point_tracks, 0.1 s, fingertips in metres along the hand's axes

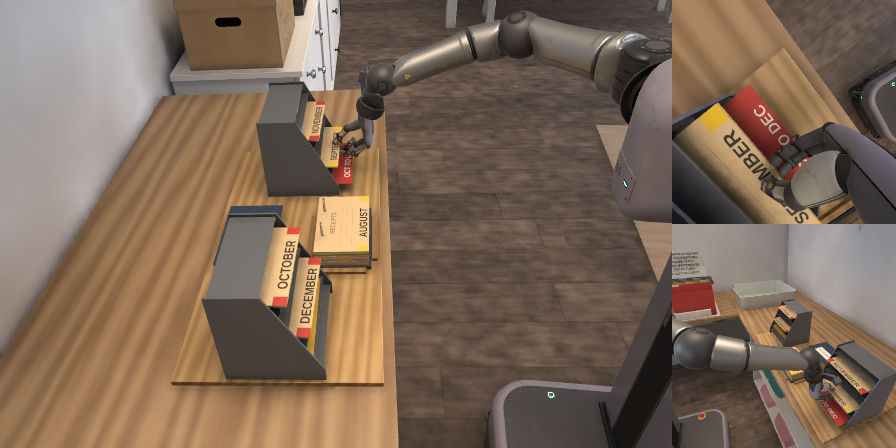R 9 -190 1348, -83 40 38, 55 66 51, 10, tips 13 28 104, 20 51 106, 5 51 105, -9 34 56. Base. Camera 1561, -6 -77 -64
0: (381.8, 121.0, 1.302)
1: (335.2, 139.7, 1.340)
2: (342.1, 148.9, 1.355)
3 thumb: (0.013, 0.028, 0.104)
4 index: (0.020, 0.051, 0.106)
5 middle: (0.005, 0.051, 0.105)
6 ring: (-0.009, 0.034, 0.056)
base: (0.000, 0.000, 0.000)

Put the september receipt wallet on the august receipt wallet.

0: (380.0, 121.0, 1.302)
1: (333.5, 139.7, 1.340)
2: (340.4, 148.9, 1.356)
5 middle: (0.006, 0.051, 0.106)
